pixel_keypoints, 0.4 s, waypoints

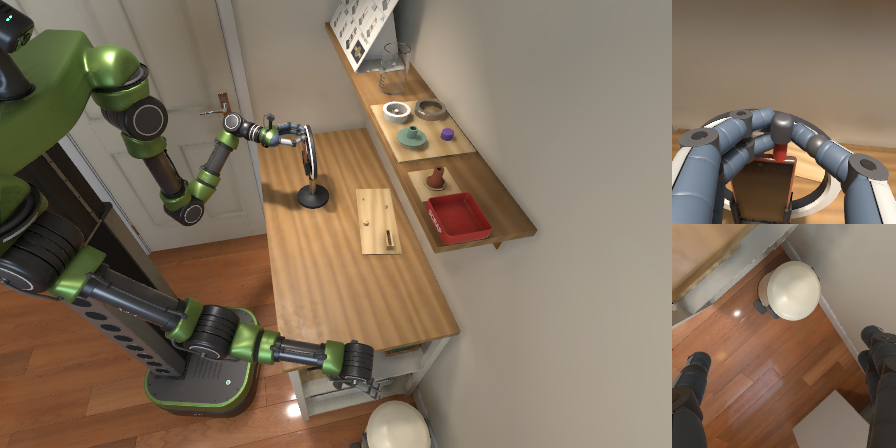R 50 462 985, 28 65 70, 89 9 -44, 126, tips 0 -75 146, 12 74 147, -12 74 147. L -122 -321 1233, 95 -11 28, 26 76 -59, 10, tips 0 13 143, 12 -16 146, -12 -13 145. Base. Camera 1917, 1 -64 -77

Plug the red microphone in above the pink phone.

R505715499 L433372506466372509466367504t500472486i500529484m500527485 B500500500
